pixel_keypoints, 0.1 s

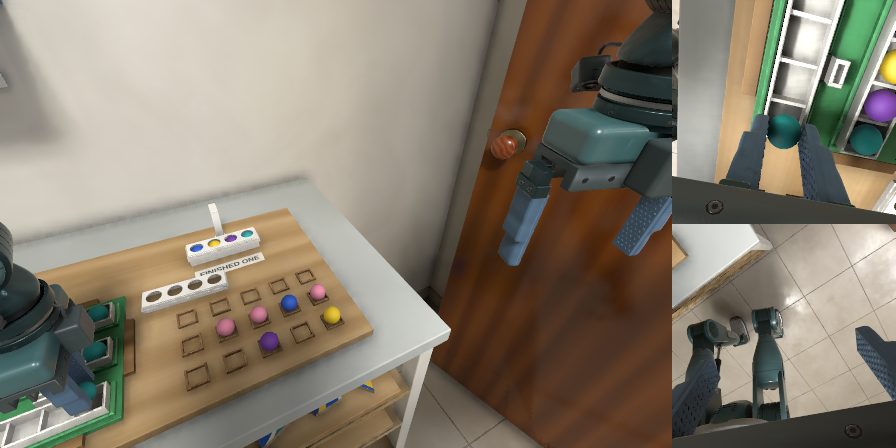R 222 19 303, 0 81 58, 99 -7 10, 110. L -304 196 382, 0 81 59, -46 -52 72, 26. Base. Camera 448, 0 -81 -58

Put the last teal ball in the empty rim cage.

R804336500 L189659511248728504245775513
